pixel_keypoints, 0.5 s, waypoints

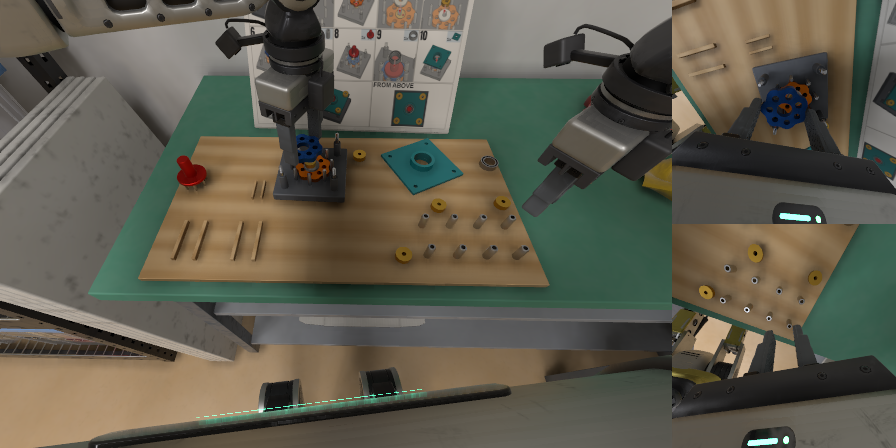R 254 -32 340, 0 56 83, 82 -48 32, 26. L -51 -127 436, -2 57 82, 46 -72 52, 61. Base. Head -6 56. Camera 391, 0 -56 -83

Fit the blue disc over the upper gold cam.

R791329499695473500716448500 L466285590483371563462409582 B500500500
